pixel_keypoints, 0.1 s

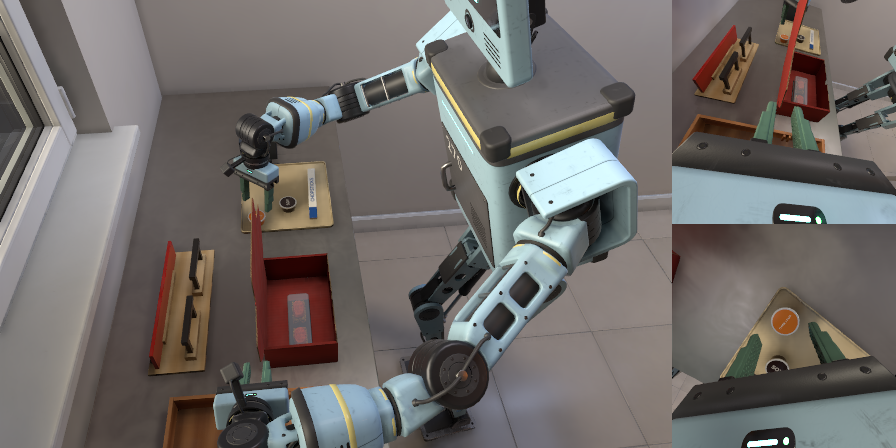R -208 -60 1377, -7 77 63, -82 -40 40, 66. L -137 253 905, -8 -29 95, 99 -8 6, 22. Base. Camera 1841, 0 -68 -73

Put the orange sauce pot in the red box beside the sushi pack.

R420413506433479507408460506 L415782500
